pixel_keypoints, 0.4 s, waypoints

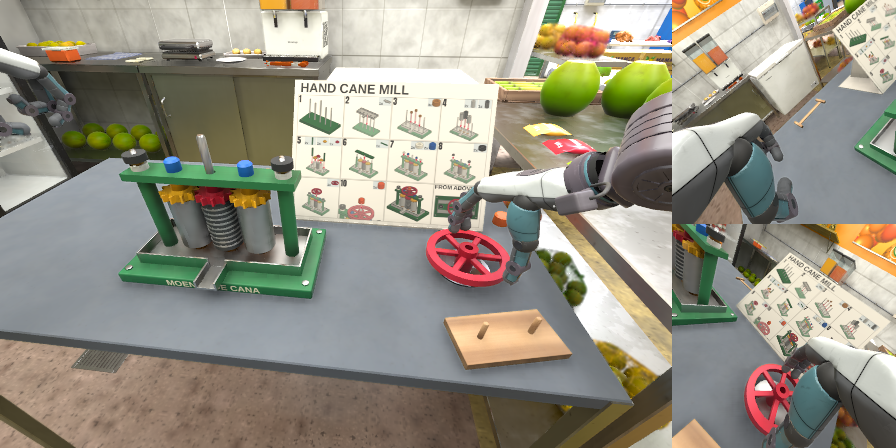R 243 36 485, -3 76 65, -33 -62 71, 100, tips 21 -3 153, 34 118 154, 9 118 154. L -539 -171 541, 0 81 59, -38 54 -75, 17, tips 25 -32 134, 25 -84 136, 9 -54 93. Base. Head 8 36. Camera 394, 0 -81 -59

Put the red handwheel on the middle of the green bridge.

R677442507672571511624501503t500502500i500499500m500500500 L163249502194365497220355505t500500500i500499500m500500499 B500500500 E501500
